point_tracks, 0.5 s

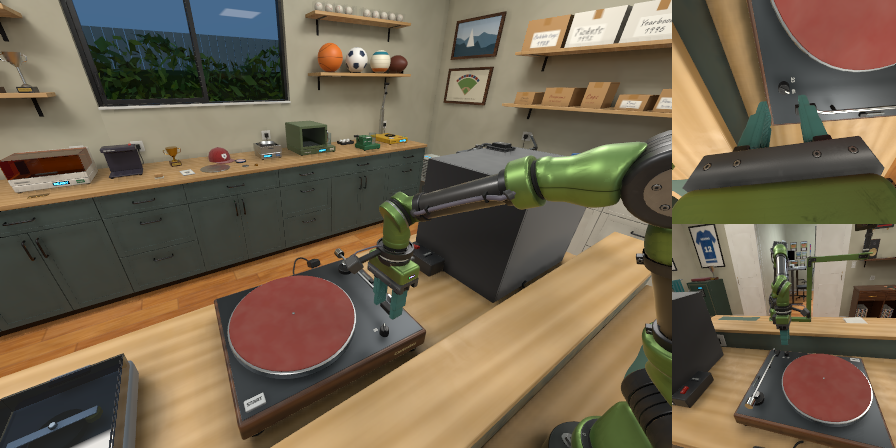R 111 173 584, 0 89 46, -55 -39 74, 39. Camera 576, 0 -89 -46
0: (392.6, 257.4, 0.528)
1: (396.7, 312.2, 0.562)
2: (377.7, 295.5, 0.605)

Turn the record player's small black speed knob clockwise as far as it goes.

0: (395.0, 235.8, 0.506)
1: (399.4, 294.3, 0.539)
2: (379.4, 278.4, 0.583)
